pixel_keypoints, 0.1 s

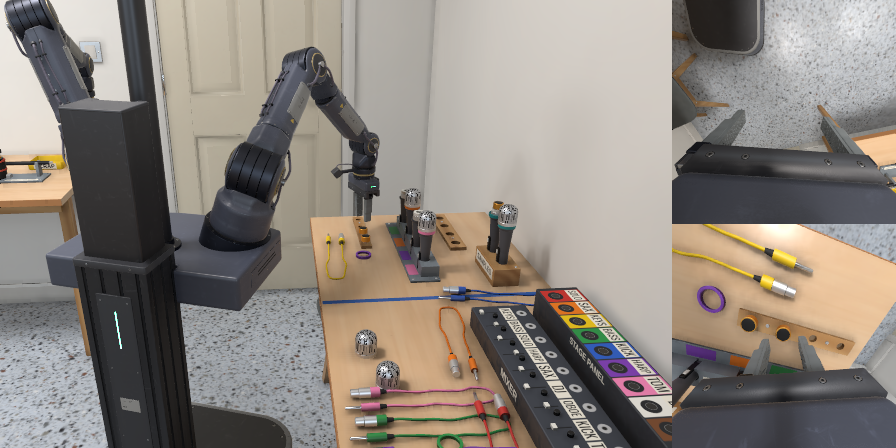R 82 -27 1788, 0 92 38, -45 -34 82, 41. L -717 -234 1726, 0 92 38, -97 -10 23, 110. Base. Camera 734, 0 -92 -38

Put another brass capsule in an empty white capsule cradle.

R526431501 L248318500 B500500500
